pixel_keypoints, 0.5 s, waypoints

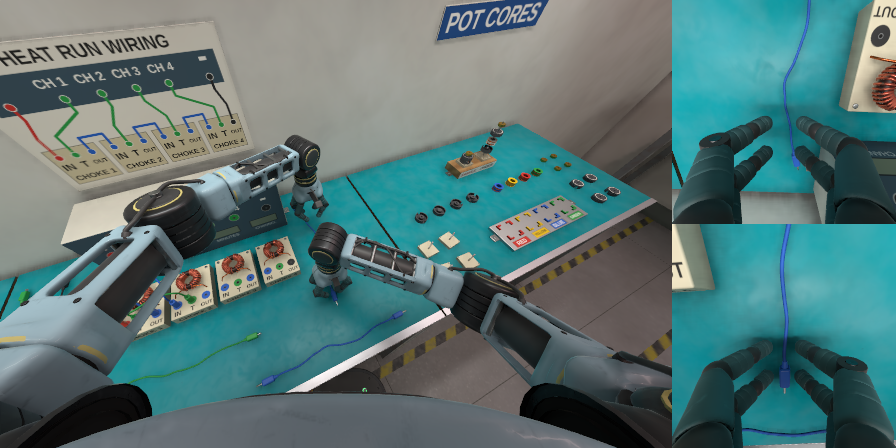R -15 175 631, 0 61 79, 93 -29 22, 22, tips 19 -19 131, 19 19 131, -19 19 131, -19 -20 131. L -81 -38 713, 0 60 80, -90 35 -26, 23, tips 19 20 131, 19 -20 131, -19 -20 131, -19 20 131. Base. Head 0 53. Camera 630, 0 -60 -80

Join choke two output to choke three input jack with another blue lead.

R493564509490594512498590505t500511500i500490500m500490500r500509500 L470439500t500500500i500500500m500500500r500501500 B500500500 E500500
